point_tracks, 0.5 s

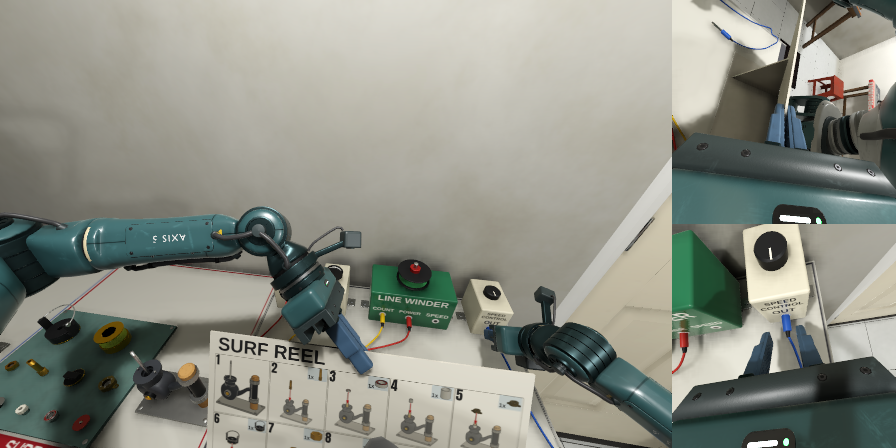R 361 247 568, 6 31 95, 99 6 -8, 34. L 33 176 336, 60 80 -1, -12 7 -99, 3. Base. Camera 591, 0 -83 -56
0: (535.1, 342.0, 0.454)
1: (485.7, 333.6, 0.570)
2: (511.2, 335.8, 0.566)
10: (305.2, 284.2, 0.338)
11: (360.3, 362.9, 0.325)
12: (360.7, 352.6, 0.348)
base: (0.000, 0.000, 0.000)

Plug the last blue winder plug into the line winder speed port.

0: (553.0, 386.7, 0.377)
1: (487.3, 375.2, 0.486)
2: (514.4, 373.1, 0.489)
10: (305.1, 284.6, 0.338)
11: (360.4, 362.6, 0.326)
12: (360.7, 353.4, 0.346)
